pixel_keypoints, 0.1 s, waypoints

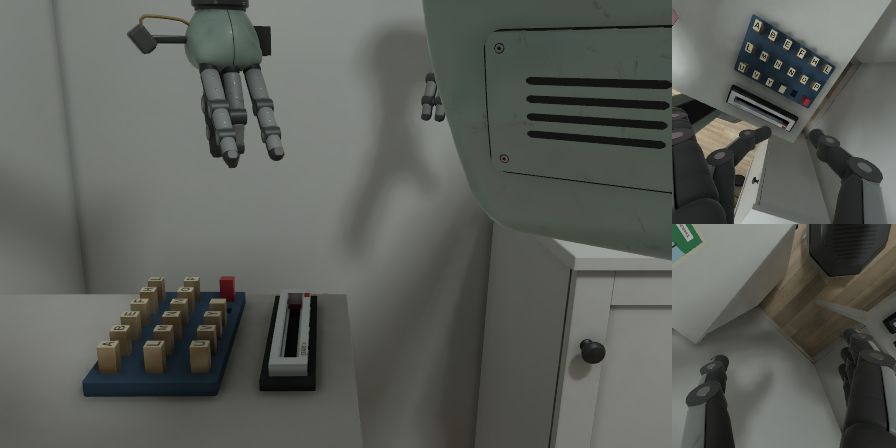R 202 -186 946, -1 96 27, -62 21 -76, 126, tips 0 -75 145, 23 74 147, 0 74 147, -23 74 147. L -123 -85 664, -1 96 28, -43 -26 87, 43, tips 0 38 145, 23 -102 129, 0 -22 147, -23 -102 129. Base. Camera 325, 1 -96 -27

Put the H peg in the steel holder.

R630208500644322500603330500 L379250500376410487394420513t500485500i500500499m500502500r500500499 B500500500
